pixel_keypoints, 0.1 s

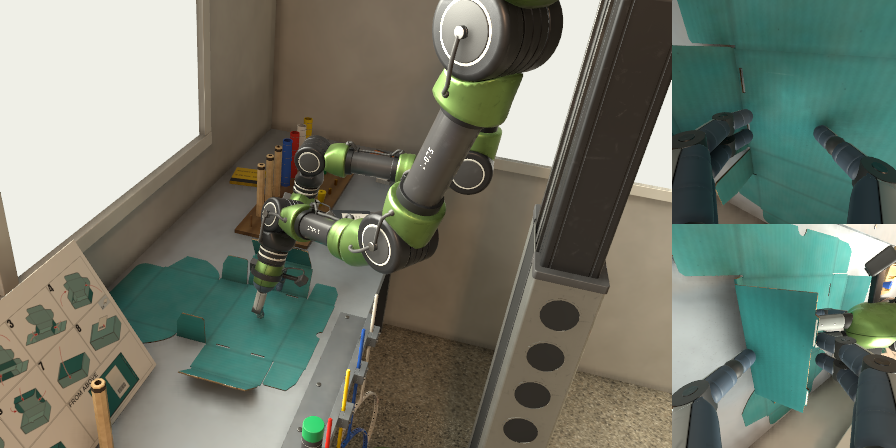R -122 64 1469, -35 93 -10, -8 -14 -99, 63, tips 0 -39 146, 12 41 147, -12 41 147. L -155 169 1437, -11 60 79, -33 73 -60, 63, tips 0 40 145, 12 -40 147, -12 -40 147. Base. Camera 920, 9 -86 -51

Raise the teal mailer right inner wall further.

R469448511453521507449515513t500501500i500501500m500501500 L432573501423640500439589504t500511501i500500500m500500500 B500500500
